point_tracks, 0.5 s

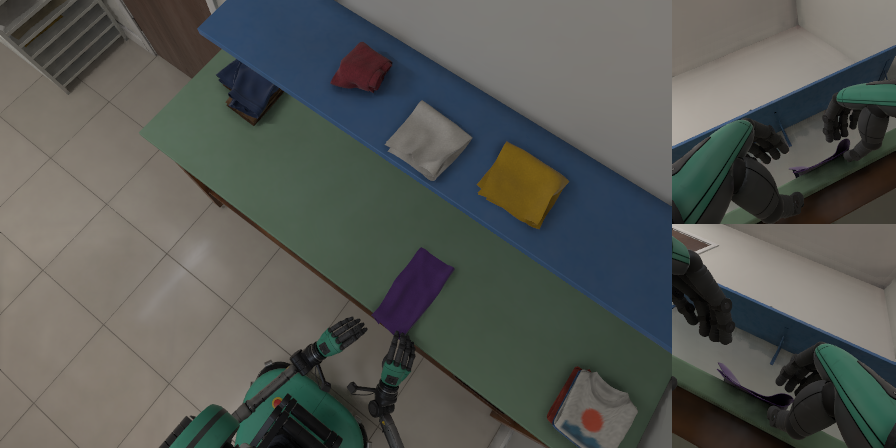R 182 338 1157, 28 -87 39, 4 -40 -92, 26, tips 15 25 124, 21 66 125, 4 66 125, -12 65 122, -28 66 109. L 74 322 1178, 84 -48 27, -11 33 94, 52, tips 15 -13 124, 21 -80 125, 4 -80 125, -12 -81 122, -27 -82 109. Base. Camera 1219, 0 -27 -96
0: (386.9, 377.7, 1.110)
1: (394.8, 337.2, 1.179)
2: (397.6, 335.2, 1.136)
3: (0.015, 0.025, 0.124)
4: (0.021, 0.066, 0.125)
5: (0.004, 0.066, 0.125)
6: (-0.012, 0.065, 0.122)
7: (-0.028, 0.066, 0.109)
10: (325.9, 351.6, 1.146)
11: (357.3, 330.1, 1.212)
12: (361.3, 328.3, 1.144)
13: (0.015, -0.013, 0.124)
14: (0.021, -0.080, 0.125)
15: (0.004, -0.080, 0.125)
16: (-0.012, -0.081, 0.122)
17: (-0.027, -0.082, 0.109)
base: (0.000, 0.000, 0.000)

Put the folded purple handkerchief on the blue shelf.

0: (387.4, 376.8, 1.107)
1: (396.1, 336.0, 1.168)
2: (397.9, 334.7, 1.141)
3: (0.015, 0.033, 0.124)
4: (0.021, 0.056, 0.125)
5: (0.004, 0.056, 0.125)
6: (-0.012, 0.053, 0.121)
7: (-0.028, 0.057, 0.109)
10: (325.9, 351.6, 1.146)
11: (357.3, 330.1, 1.212)
12: (361.3, 328.3, 1.145)
17: (-0.027, -0.083, 0.109)
